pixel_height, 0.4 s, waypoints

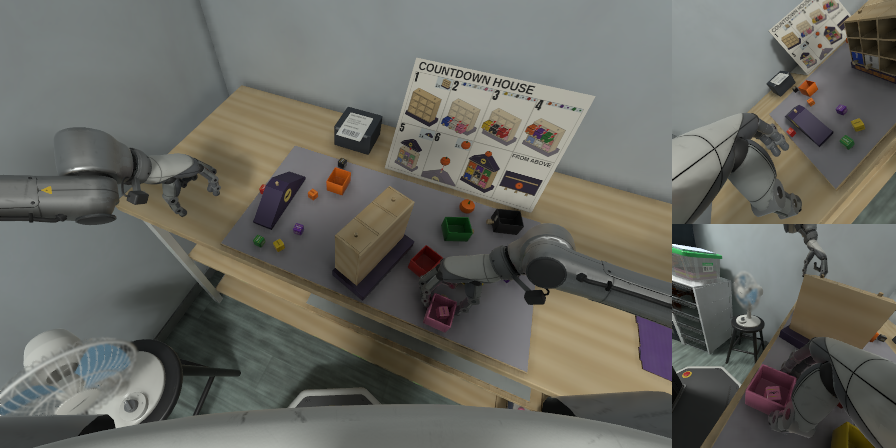R 230 653 235, -15 94 -32, -90 0 43, 45, tips 14 20 134, 26 81 135, 7 80 135, -10 44 68. L -309 546 438, 0 100 0, -59 0 -80, 65, tips 12 -10 134, 26 -91 135, 7 -91 135, -11 -43 71. Base. Head -2 55. Camera 687, 0 83 56, 100 0 0

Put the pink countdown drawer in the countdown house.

R442298059499497501485t502523495i499488498m500488497r500500495 L197199141500500500501t500500500i500500500m500500500r500500500
